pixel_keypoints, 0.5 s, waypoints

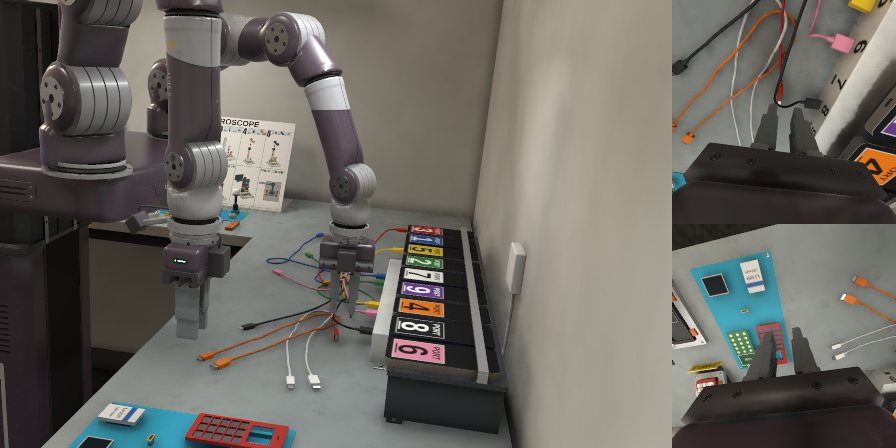R -197 138 900, -8 96 27, 15 -25 96, 25. L 13 146 1181, -7 96 26, 100 8 -2, 21. Base. Camera 523, 8 -96 -26

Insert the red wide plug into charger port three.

R358524500 L504573494511669495488666494 B500500500
